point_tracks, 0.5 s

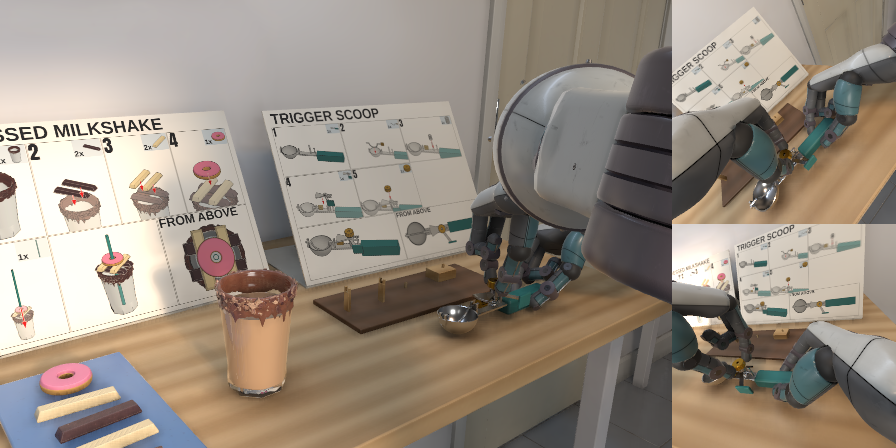R 292 106 975, -59 79 -19, -58 -25 78, 9, tips 24 37 154, 24 77 155, 9 55 78. L 230 76 912, -4 94 33, 29 32 -90, 6, tips 21 -40 153, 24 -77 155, 9 -56 87. Camera 396, 2 -96 -29
0: (566.5, 230.4, 0.997)
1: (533.5, 295.4, 0.963)
2: (518.0, 289.0, 0.986)
3: (0.024, 0.037, 0.154)
4: (0.024, 0.077, 0.155)
5: (0.009, 0.055, 0.078)
10: (505.6, 196.1, 0.872)
11: (499.9, 279.9, 0.900)
12: (490.5, 272.6, 0.924)
13: (0.021, -0.040, 0.153)
14: (0.024, -0.077, 0.155)
15: (0.009, -0.056, 0.087)

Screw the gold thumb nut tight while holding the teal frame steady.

0: (565.2, 235.6, 0.999)
1: (530.2, 300.0, 0.969)
2: (519.7, 295.6, 0.984)
3: (0.021, 0.048, 0.151)
4: (0.026, 0.064, 0.151)
5: (0.009, 0.055, 0.079)
10: (504.6, 196.7, 0.873)
11: (497.9, 279.5, 0.903)
12: (490.7, 274.0, 0.922)
13: (0.013, -0.053, 0.152)
14: (0.034, -0.063, 0.152)
15: (0.009, -0.056, 0.086)
